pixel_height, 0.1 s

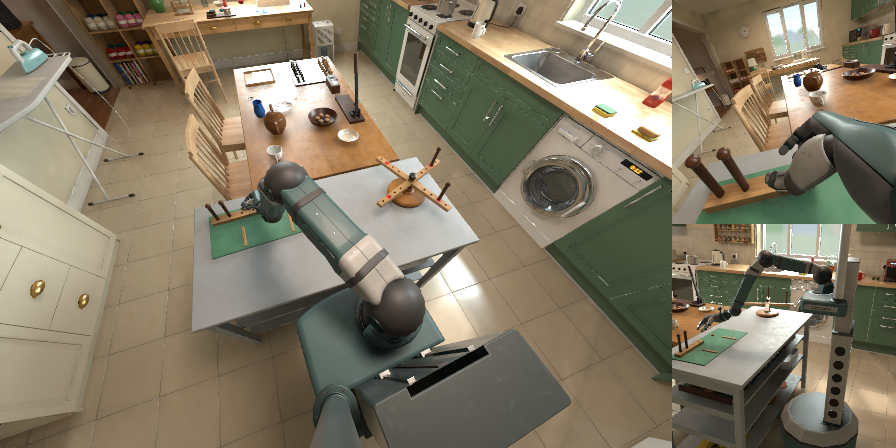R -404 785 614, -81 58 6, 8 0 100, 17, tips 15 24 124, 15 70 126, 6 43 74. Base. Head -22 57. Camera 907, 0 84 54, 100 0 0

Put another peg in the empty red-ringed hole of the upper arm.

R237204117500497501501t500500500i500500500m500500500 B500500500 E501500
